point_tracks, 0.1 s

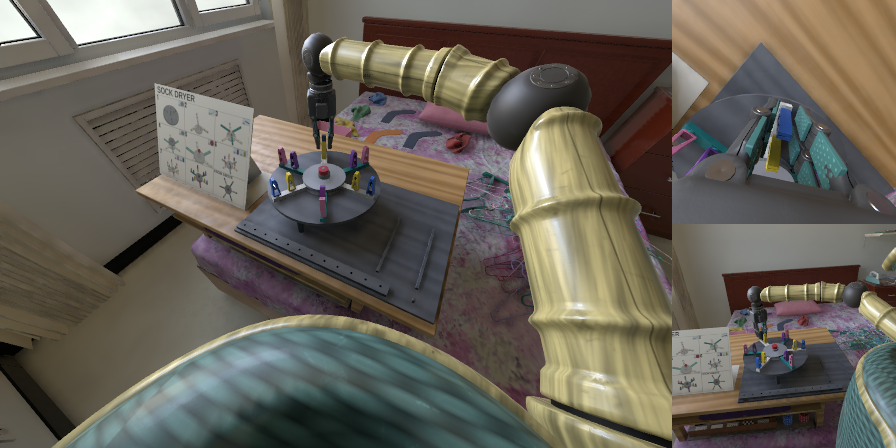R -40 -277 741, 1 65 76, 100 -3 1, 25. Camera 524, 0 -65 -76
0: (320.9, 100.9, 0.650)
1: (316.2, 139.6, 0.741)
2: (329.7, 139.2, 0.741)

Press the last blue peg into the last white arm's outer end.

0: (320.9, 100.6, 0.649)
1: (316.3, 139.3, 0.740)
2: (329.7, 139.0, 0.741)
